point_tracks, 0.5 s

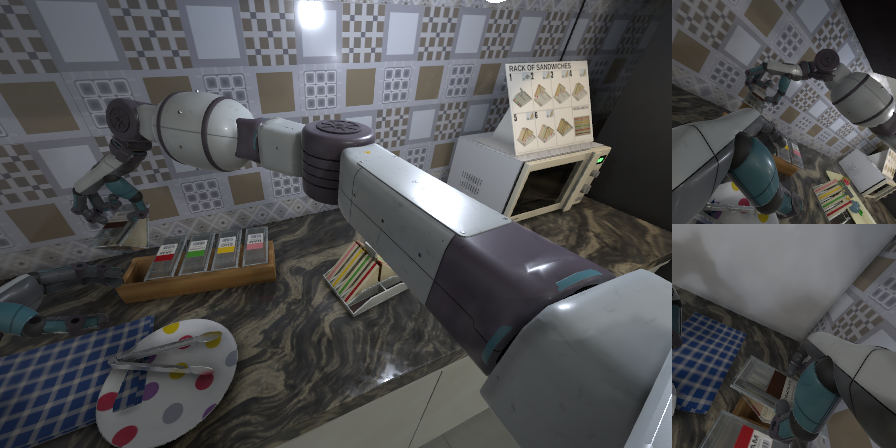R -520 -5 653, 0 84 55, -99 10 -14, 26, tips 24 26 134, 25 90 135, 9 55 87. L -398 124 462, 88 4 47, 38 53 -76, 83, tips 22 -6 153, 30 -109 155, 5 -109 155. Base. Head -34 35. Camera 595, 0 -82 -57
0: (94.8, 174.2, 0.587)
1: (129.4, 219.9, 0.656)
2: (108.7, 221.7, 0.650)
3: (0.024, 0.026, 0.134)
4: (0.025, 0.090, 0.135)
5: (0.009, 0.055, 0.087)
10: (-2.2, 302.6, 0.405)
11: (92.2, 319.7, 0.423)
12: (108.7, 275.4, 0.501)
13: (0.022, -0.006, 0.153)
14: (0.030, -0.109, 0.155)
15: (0.005, -0.109, 0.155)
base: (0.000, 0.000, 0.000)
head: (-0.598, 0.607)

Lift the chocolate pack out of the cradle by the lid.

0: (138.3, 173.2, 0.564)
1: (163.6, 222.7, 0.626)
2: (151.6, 221.4, 0.630)
3: (0.025, 0.038, 0.130)
4: (0.027, 0.078, 0.132)
5: (0.009, 0.055, 0.085)
10: (-0.9, 301.9, 0.405)
11: (93.6, 319.1, 0.423)
12: (109.8, 275.0, 0.501)
